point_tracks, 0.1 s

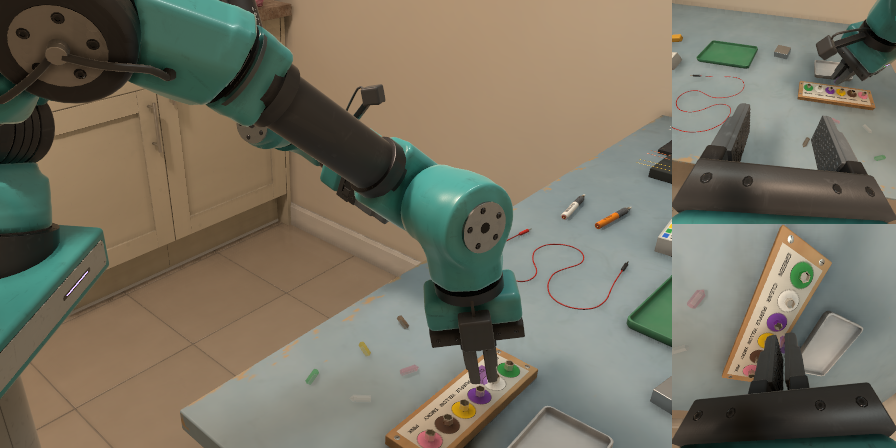R 159 153 746, 22 86 46, 97 -15 -18, 7. L 87 -39 908, 75 58 -32, -63 48 -61, 70. Camera 559, 0 -88 -48
0: (466.3, 272.2, 0.690)
1: (468.0, 364.0, 0.748)
2: (492.8, 361.2, 0.743)
10: (333.0, 144.9, 0.947)
11: (380.6, 209.1, 0.880)
12: (419.1, 178.6, 0.936)

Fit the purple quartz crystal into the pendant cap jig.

0: (465.7, 274.0, 0.693)
1: (470.5, 364.9, 0.751)
2: (488.9, 362.9, 0.747)
10: (333.2, 144.7, 0.947)
11: (380.5, 209.0, 0.881)
12: (419.2, 178.6, 0.936)
